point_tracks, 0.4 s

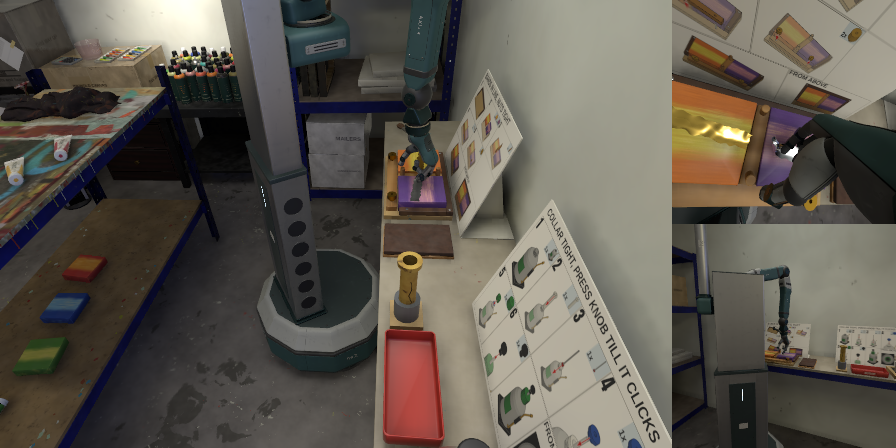R 218 -153 1192, -36 48 80, 72 69 -10, 35, tips 15 11 125, 16 79 126, 6 44 74. Base. Camera 735, -6 -77 -64
0: (433.2, 143.5, 1.096)
1: (403.5, 163.6, 1.195)
2: (417.6, 176.5, 1.189)
3: (0.015, 0.011, 0.125)
4: (0.016, 0.079, 0.126)
5: (0.006, 0.044, 0.074)
base: (0.000, 0.000, 0.000)

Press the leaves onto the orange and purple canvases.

0: (434.9, 137.1, 1.079)
1: (404.4, 157.5, 1.178)
2: (419.3, 171.4, 1.172)
4: (0.015, 0.083, 0.126)
